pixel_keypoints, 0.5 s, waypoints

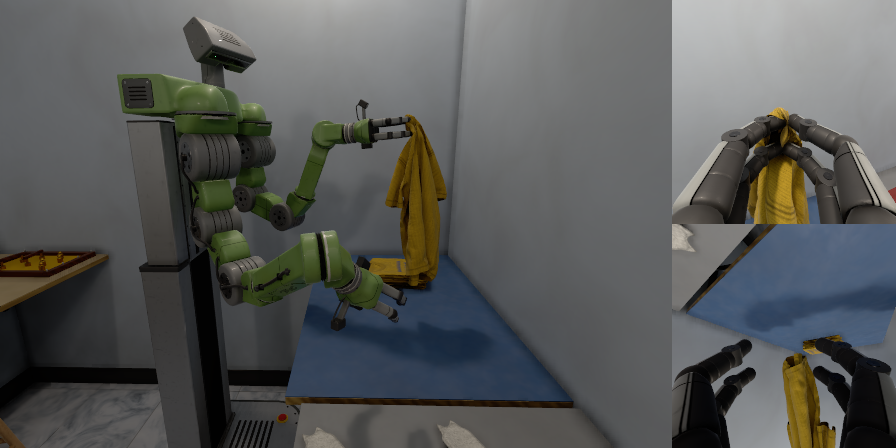R 92 172 732, 46 47 75, -80 -14 58, 70, tips 18 -43 146, 18 43 146, -18 43 146, -18 -43 146. L 198 -270 948, 92 0 -38, -37 22 -90, 0, tips 20 11 146, 18 -4 146, -18 -8 148, -18 6 147. Base. Camera 563, -1 -97 -24

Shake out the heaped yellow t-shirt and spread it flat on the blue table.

R518588499561626497522608502t500500500i500500500m500500500r500500500 L528360501569353501570354501t499457466i500552441m500556438r500446439 B500500500
